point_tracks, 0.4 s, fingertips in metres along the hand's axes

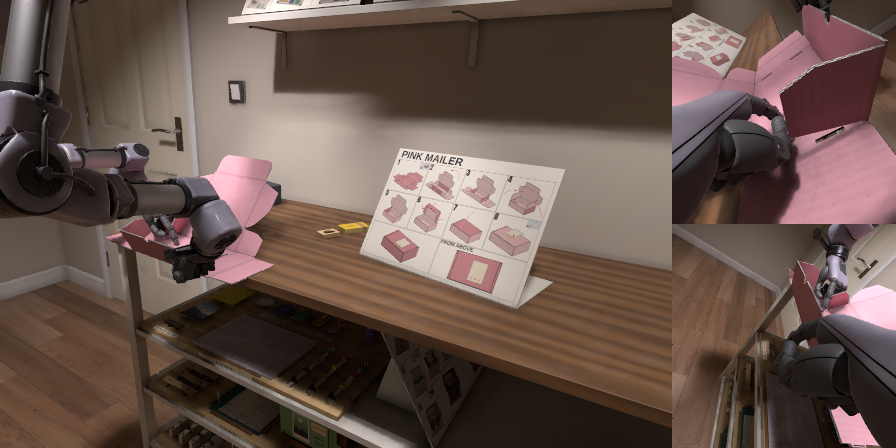R -307 139 953, -12 90 42, -56 -41 72, 0, tips 33 78 95, 26 110 121, 5 41 64, -11 37 59, -27 36 54. L -483 47 1256, 10 97 24, -89 -2 45, 0, tips 33 -78 94, 27 -113 120, 5 -40 64, -11 -38 58, -27 -36 54. Base. Camera 1217, 2 -96 -29
0: (188.8, 238.7, 0.903)
1: (191.2, 291.4, 0.946)
2: (188.1, 286.5, 0.961)
3 thumb: (0.033, 0.078, 0.095)
4 index: (0.026, 0.110, 0.121)
5 middle: (0.005, 0.041, 0.064)
6 ring: (-0.011, 0.037, 0.059)
7 little: (-0.027, 0.036, 0.054)
10: (152.8, 197.7, 1.228)
11: (158.4, 239.9, 1.260)
12: (163.6, 240.2, 1.252)
13 thumb: (0.033, -0.078, 0.094)
14 index: (0.027, -0.113, 0.120)
15 middle: (0.005, -0.040, 0.064)
16 ring: (-0.011, -0.038, 0.058)
17 little: (-0.027, -0.036, 0.054)
base: (0.000, 0.000, 0.000)

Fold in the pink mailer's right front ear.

0: (191.2, 237.9, 0.904)
1: (193.6, 290.8, 0.947)
2: (190.5, 285.9, 0.961)
4 index: (0.027, 0.109, 0.121)
10: (153.5, 201.0, 1.226)
11: (157.8, 243.0, 1.261)
12: (163.1, 243.5, 1.252)
14 index: (0.026, -0.099, 0.125)
17 little: (-0.027, -0.036, 0.055)
